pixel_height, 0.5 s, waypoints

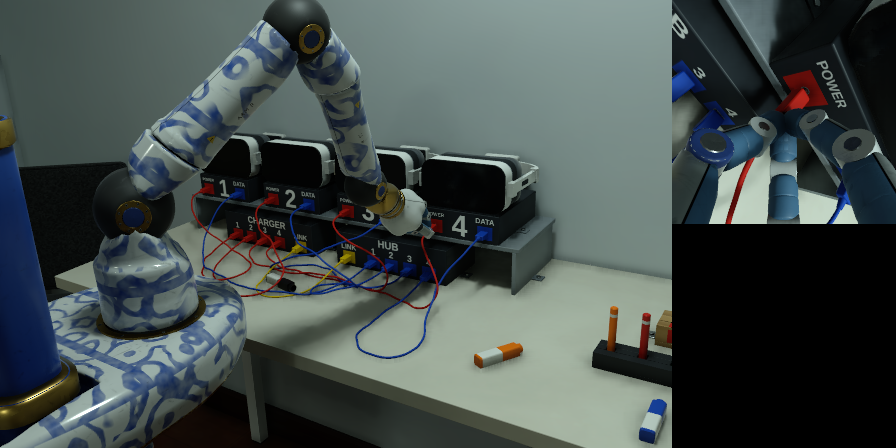R 150 479 1323, 47 58 67, 87 -41 -26, 0, tips 0 -6 149, 7 4 149, -6 3 149. Base. Camera 612, -2 33 94, 100 6 0

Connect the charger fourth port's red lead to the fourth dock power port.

R425224137500500500504t500513493i483490489m517491489 B500499500
